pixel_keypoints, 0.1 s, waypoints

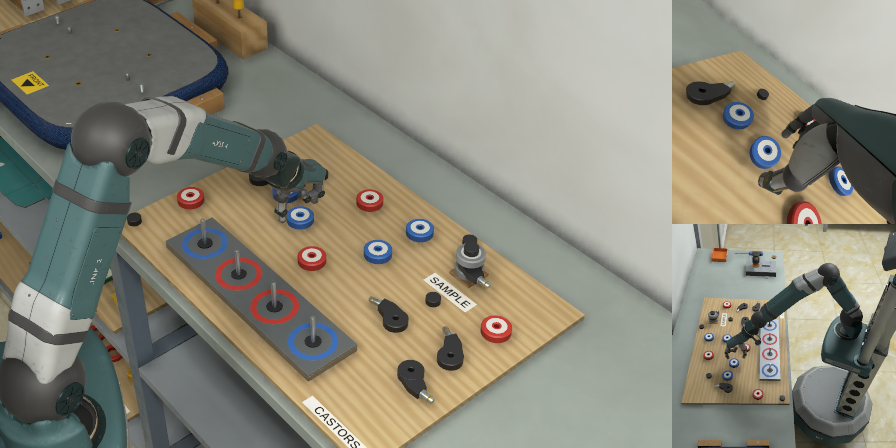R -65 -31 1862, -11 67 73, 73 -44 52, 40, tips 15 9 124, 15 84 126, 6 44 74. Base. Camera 1264, 0 -75 -66

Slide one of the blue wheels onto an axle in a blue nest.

R470398507453479508475460507t500500500i500500500m500500500 B500500500
